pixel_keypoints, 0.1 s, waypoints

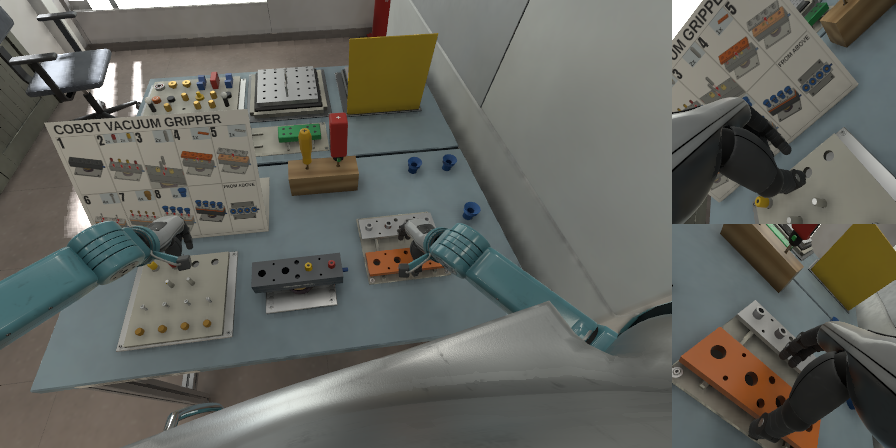R 172 68 705, 0 56 83, -12 -82 56, 80, tips 15 -1 125, 24 94 125, 6 94 125. L -316 61 643, 0 56 83, 12 82 -56, 13, tips 15 -27 125, 15 -67 126, 6 -43 74. Base. Head -17 56. Camera 672, 0 -56 -83

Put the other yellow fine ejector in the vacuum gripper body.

R584499500579573497567513502t500500500i500500500m500500500 L299499515328557510332533515t500501500i500500500m500500500 B499500500 E501500
